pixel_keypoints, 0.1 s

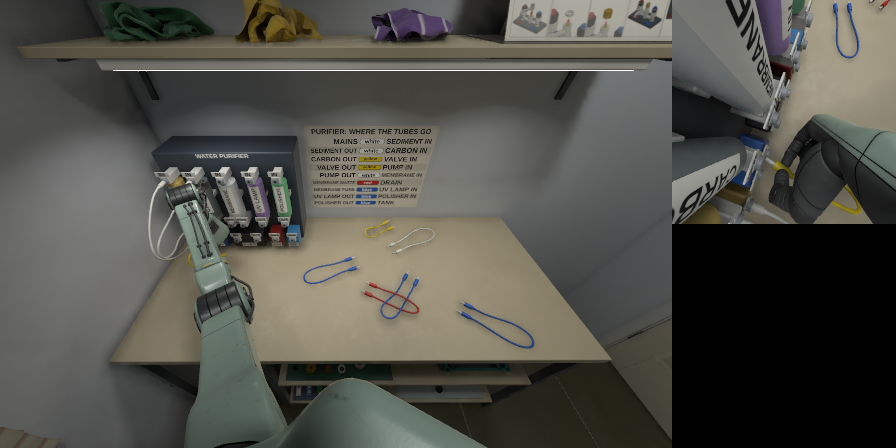R -477 39 867, -66 24 71, 69 57 45, 0, tips 25 41 128, 25 66 131, 8 55 75, -14 51 67. Base. Head -63 43. Camera 758, 0 -73 -68

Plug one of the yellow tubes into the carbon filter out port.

R382501504372511506374513501t502514493i502488493m500500500r500500500 B500500500 E501500
